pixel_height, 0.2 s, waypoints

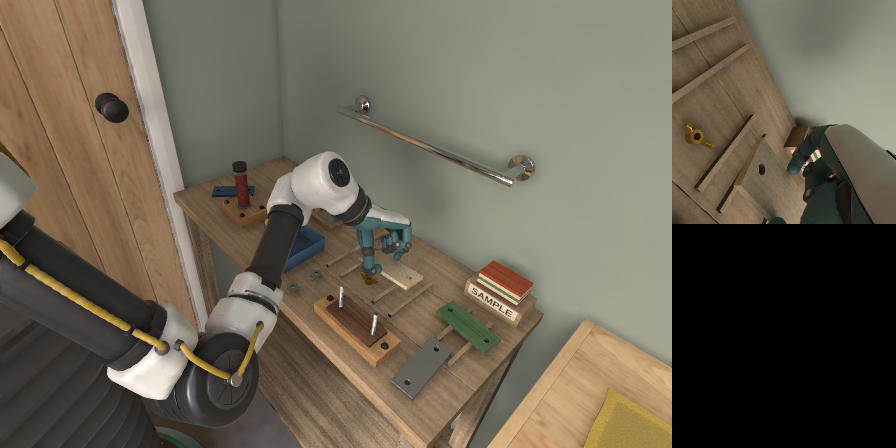R 116 471 516, 30 88 -38, 72 5 69, 26, tips 16 20 107, 17 76 108, 6 45 63, -10 43 56, -22 42 51. Base. Camera 572, 2 59 81, 100 -4 0

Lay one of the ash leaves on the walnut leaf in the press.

R372278105503502497485t502516495i502482493m500500500r500500500l501499501 B500500500
